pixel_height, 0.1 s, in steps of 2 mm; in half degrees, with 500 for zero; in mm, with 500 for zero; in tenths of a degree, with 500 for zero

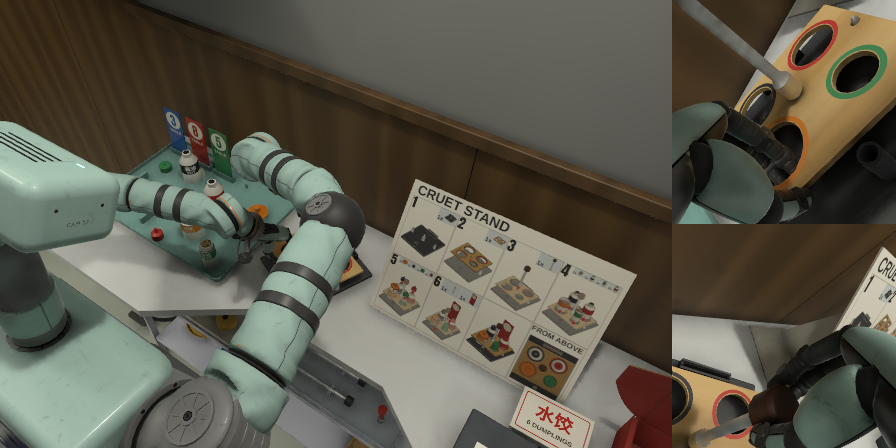R -45 788 745, 0 100 0, 100 0 5, 24, tips 12 21 104, 18 57 106, 3 57 105. L -125 922 745, 0 100 0, -86 0 -52, 9, tips 13 -28 104, 17 -49 105, 4 -50 105. Base. Camera 1765, 0 74 68, 100 0 0

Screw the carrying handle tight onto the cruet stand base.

R313215489500504500485t501510498i499493498m500497499 L279256422500500500491t501484494i500513495m500504498 B500500500
